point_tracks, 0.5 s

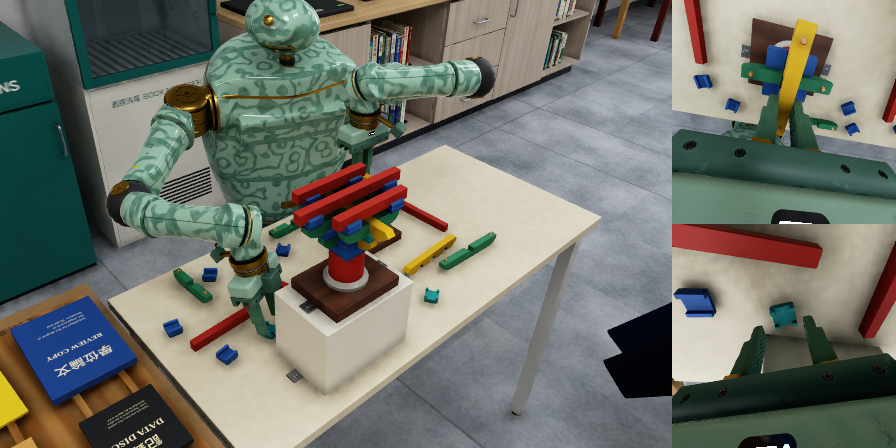R -129 181 1130, 19 85 49, 37 -53 76, 45. L 57 -115 1330, -2 82 58, -75 37 -55, 15. Base. Camera 1642, 3 -82 -57
0: (251.0, 267.0, 1.071)
1: (259.5, 329.4, 1.105)
2: (275.2, 307.3, 1.155)
10: (363.3, 122.6, 1.260)
11: (354.8, 174.0, 1.320)
12: (366.1, 169.1, 1.339)
base: (0.000, 0.000, 0.000)

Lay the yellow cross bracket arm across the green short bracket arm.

0: (251.8, 270.7, 1.078)
1: (260.3, 332.7, 1.112)
2: (275.8, 310.5, 1.162)
10: (361.9, 128.3, 1.271)
11: (355.3, 178.1, 1.334)
12: (361.6, 175.2, 1.345)
